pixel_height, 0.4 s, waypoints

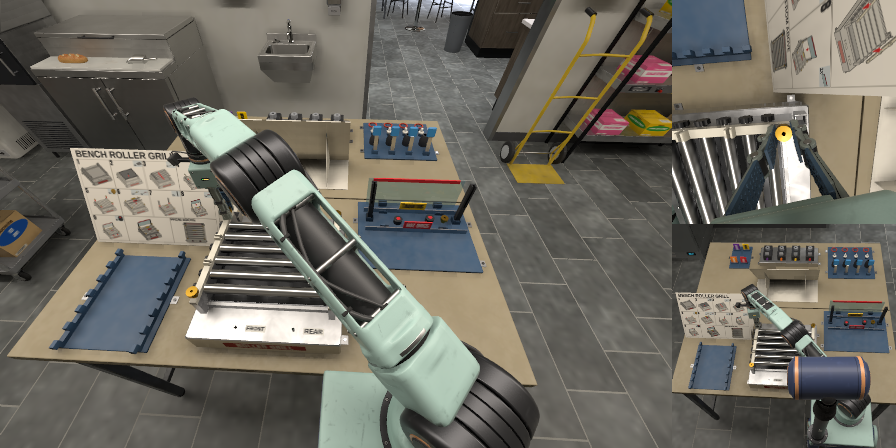R -315 565 533, -1 100 0, -14 0 99, 24. Base. Head 3 50. Camera 716, 0 76 65, 100 0 0

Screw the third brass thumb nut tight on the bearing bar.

R226208151500490500510 B500500500
